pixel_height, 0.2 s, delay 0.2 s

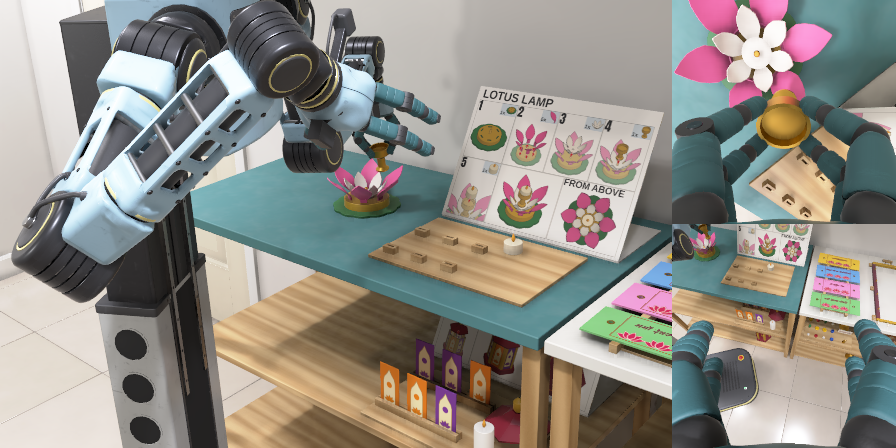R 28 280 945, 43 57 70, 87 -5 -49, 112, tips 19 -66 131, 19 66 131, -19 66 131, -19 -66 131. L 64 579 1818, 11 99 14, 99 -12 10, 25, tips 19 20 130, 19 -21 130, -19 -21 131, -19 21 130. Base. Camera 739, -2 38 92, 100 6 0

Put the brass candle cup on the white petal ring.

R373128459500500500500i500500500m500500500 L366149139482393500485t499478490i501536479m502537479r502465481 B500500500
